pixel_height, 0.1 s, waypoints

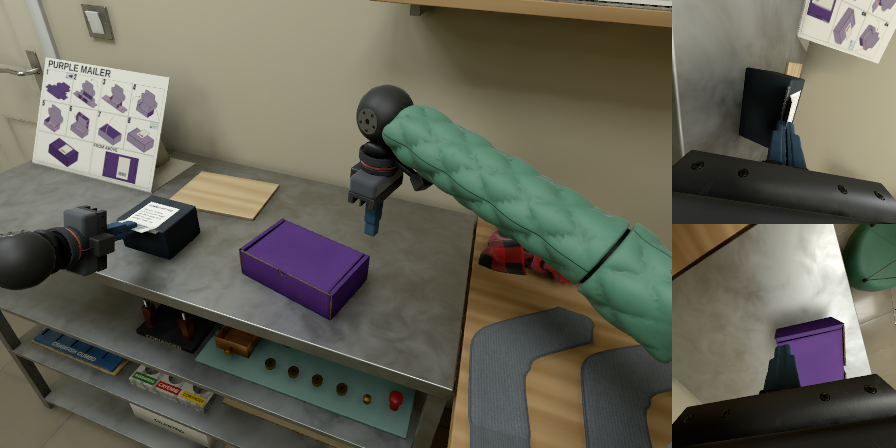R 84 415 587, 0 100 0, -54 0 -84, 0. L -388 476 641, 31 34 89, 11 -94 32, 0. Base. Camera 563, 3 57 82, 100 -5 0

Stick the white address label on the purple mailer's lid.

R371227148500500500501 L128226089500500500499 B500500500
